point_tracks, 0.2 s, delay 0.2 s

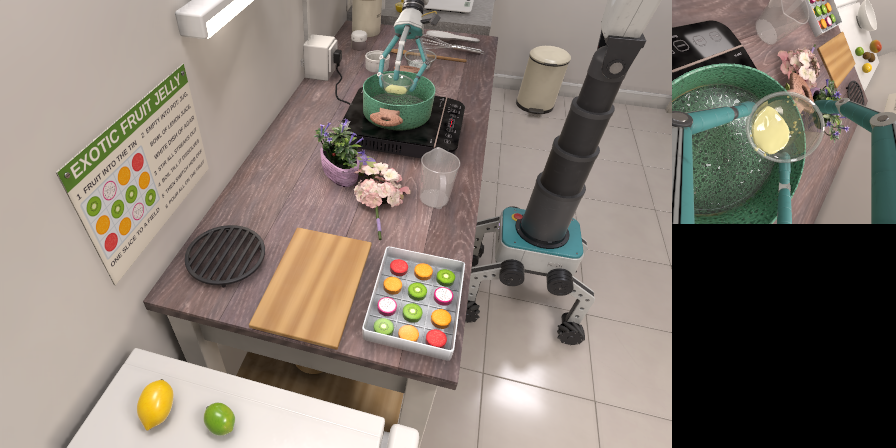R 170 -391 1316, -21 98 -5, -93 -21 -31, 78, tips 0 -44 199, 40 23 200, -40 24 200. Base. Camera 808, 0 -72 -69
0: (405.3, 40.4, 1.322)
1: (412.0, 87.3, 1.332)
2: (380.6, 76.4, 1.301)
3: (0.000, -0.044, 0.199)
4: (0.040, 0.023, 0.200)
5: (-0.040, 0.024, 0.200)
base: (0.000, 0.000, 0.000)

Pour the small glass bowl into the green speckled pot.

0: (406.4, 43.9, 1.361)
1: (410.2, 83.2, 1.327)
2: (384.6, 69.4, 1.305)
3: (0.000, -0.037, 0.199)
4: (0.031, 0.018, 0.199)
5: (-0.032, 0.019, 0.199)
